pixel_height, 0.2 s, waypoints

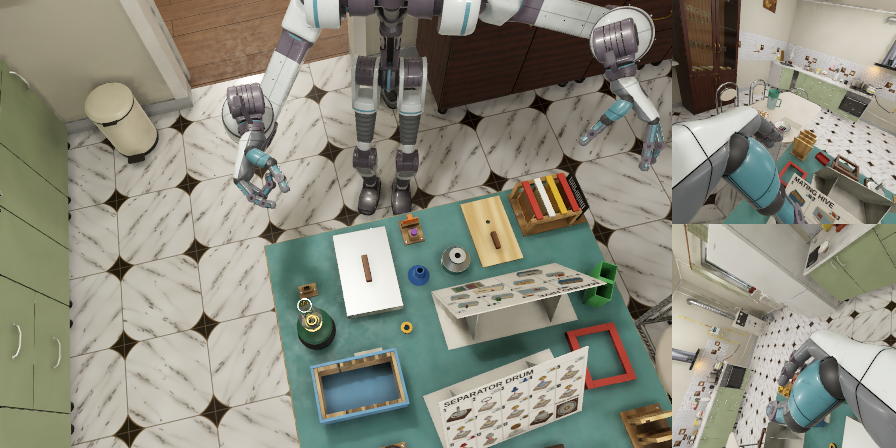R -211 1086 545, 72 12 -68, -66 41 -62, 9, tips 29 34 153, 30 82 155, 8 43 95. L 589 1101 641, -35 70 -62, -87 0 50, 119, tips 21 14 152, 30 -130 154, 6 -130 154. Base. Camera 1661, -6 92 39, 100 7 0

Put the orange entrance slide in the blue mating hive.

R277194575500500500499t500500500i500501500m500500500 L615150560500500500500t500500500m500500500 B501532446
